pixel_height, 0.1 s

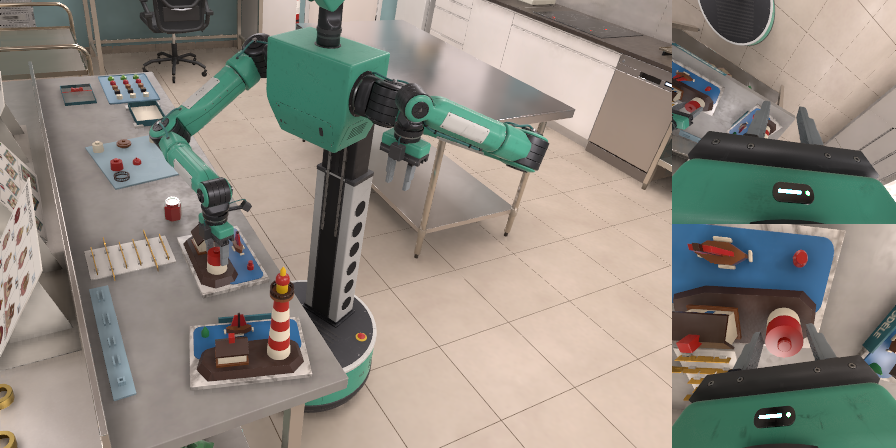R -244 1001 1262, 1 100 -1, 67 -1 -74, 64. L 221 674 1198, -1 100 1, 78 2 -63, 40. Base. Camera 1085, 6 56 82, 100 -10 0

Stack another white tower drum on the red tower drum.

R216247108 L397180410500500500500 B500500500
